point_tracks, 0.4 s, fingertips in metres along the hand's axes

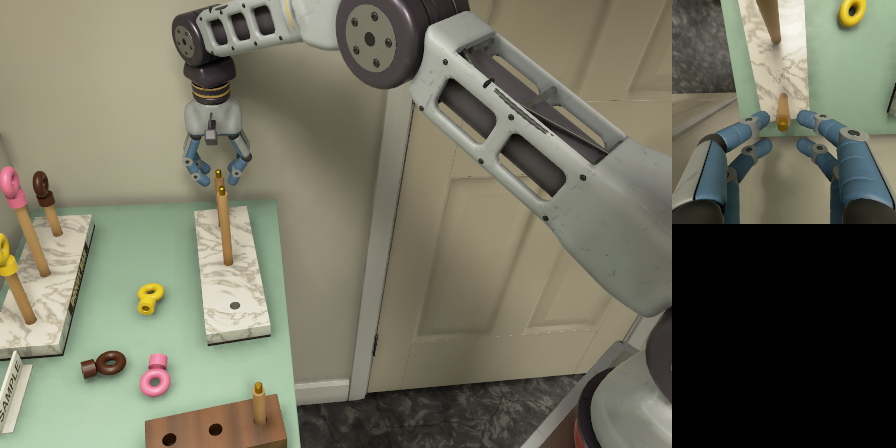R -207 -92 1030, -6 75 66, -99 5 -14, 29, tips 18 -23 147, 18 22 146, -18 23 147, -18 -23 147. Base. Camera 758, 6 -75 -66
0: (212.3, 111.3, 0.951)
1: (231.8, 170.4, 1.034)
2: (203.5, 171.3, 1.027)
3 thumb: (0.018, -0.023, 0.147)
4 index: (0.018, 0.022, 0.146)
5 middle: (-0.018, 0.023, 0.147)
6 ring: (-0.018, -0.023, 0.147)
base: (0.000, 0.000, 0.000)

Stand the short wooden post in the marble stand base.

0: (210.6, 87.6, 0.909)
1: (232.4, 151.1, 0.992)
2: (200.2, 152.0, 0.984)
3 thumb: (0.018, -0.025, 0.147)
4 index: (0.018, 0.025, 0.146)
5 middle: (-0.018, 0.025, 0.147)
6 ring: (-0.018, -0.025, 0.147)
